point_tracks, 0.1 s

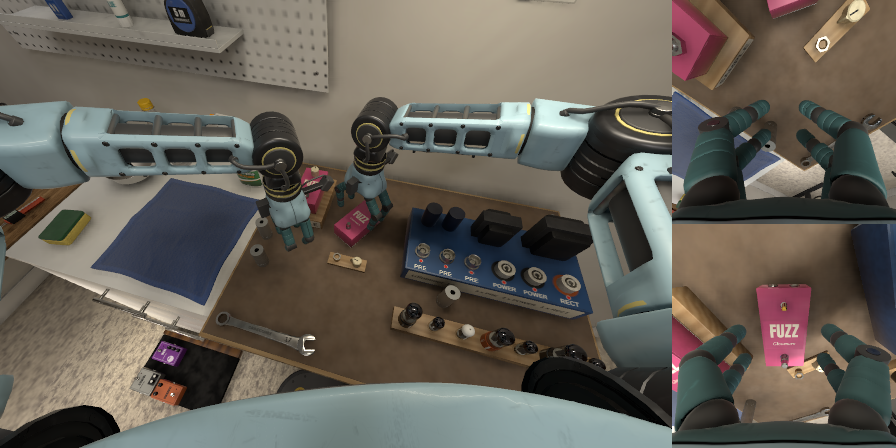R 59 -34 596, -3 59 81, 70 59 -40, 78, tips 19 -47 131, 19 47 131, -19 47 131, -19 -47 131. L -90 21 524, -3 58 82, 48 73 -50, 29, tips 19 23 131, 19 -23 131, -19 -23 131, -19 23 131. Base. Camera 549, 0 -56 -83
0: (366.6, 170.1, 0.499)
1: (345.0, 197.0, 0.616)
2: (375.5, 220.6, 0.577)
3: (0.019, -0.047, 0.131)
4: (0.019, 0.047, 0.131)
5: (-0.019, 0.047, 0.131)
6: (-0.019, -0.047, 0.131)
10: (284.0, 194.2, 0.426)
11: (296.4, 242.0, 0.512)
12: (287.1, 224.3, 0.537)
13: (0.019, 0.023, 0.131)
14: (0.019, -0.023, 0.131)
15: (-0.019, -0.023, 0.131)
16: (-0.019, 0.023, 0.131)
base: (0.000, 0.000, 0.000)

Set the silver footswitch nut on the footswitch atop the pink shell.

0: (389.2, 151.4, 0.521)
1: (355.7, 186.0, 0.620)
2: (386.8, 208.6, 0.581)
10: (318.8, 205.4, 0.437)
11: (321.4, 251.3, 0.521)
12: (314.8, 232.2, 0.548)
